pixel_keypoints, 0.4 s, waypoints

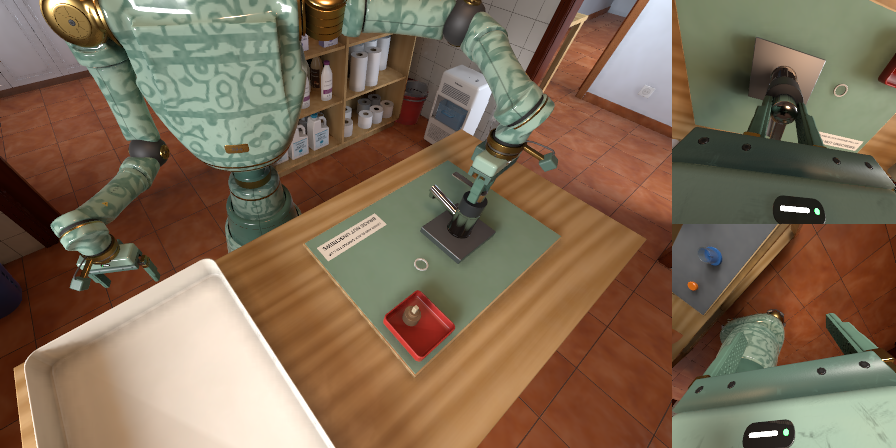R -527 142 791, -3 63 78, -99 11 -13, 110. L 329 -71 708, -2 63 77, -76 49 -42, 33. Base. Camera 1505, 3 -63 -78

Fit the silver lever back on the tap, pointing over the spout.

R270542500 L663389500632463496649443505 B500500500
